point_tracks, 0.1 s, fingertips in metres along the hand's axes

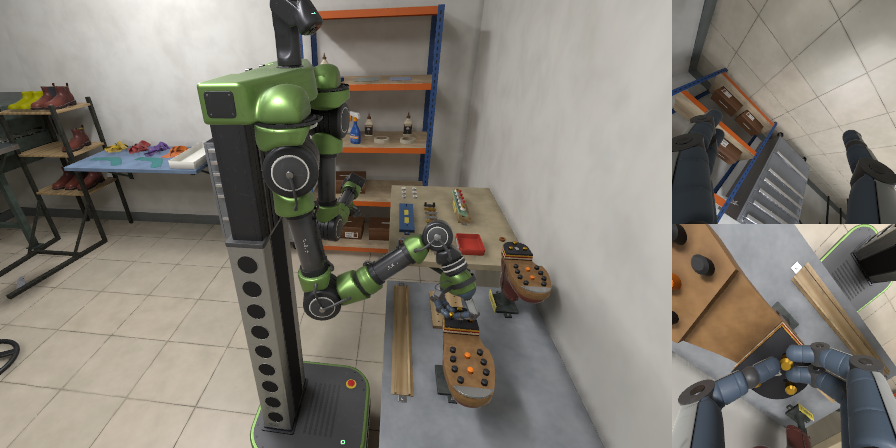R 308 246 950, 4 87 48, -68 -33 65, 5, tips 0 -12 129, 12 11 130, -12 8 130. L 49 -20 1738, 9 54 84, -78 56 -28, 126, tips 0 75 145, 12 -74 147, -12 -74 147. Base. Camera 1703, -3 -88 -48
0: (457.1, 279.7, 0.892)
1: (455.5, 318.3, 0.942)
2: (447.2, 313.6, 0.958)
3 thumb: (0.000, -0.012, 0.129)
4 index: (0.012, 0.011, 0.130)
5 middle: (-0.012, 0.008, 0.130)
10: (343.4, 204.5, 1.637)
11: (333.4, 227.4, 1.718)
12: (356.6, 210.6, 1.758)
13 thumb: (0.000, 0.075, 0.145)
14 index: (0.012, -0.074, 0.147)
15 middle: (-0.012, -0.074, 0.147)
base: (0.000, 0.000, 0.000)

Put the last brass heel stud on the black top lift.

0: (458.0, 281.8, 0.892)
1: (456.0, 319.9, 0.943)
2: (448.5, 315.7, 0.958)
3 thumb: (0.000, -0.011, 0.128)
4 index: (0.012, 0.009, 0.129)
5 middle: (-0.012, 0.006, 0.130)
10: (343.4, 204.4, 1.637)
11: (333.4, 227.4, 1.717)
12: (356.6, 210.5, 1.758)
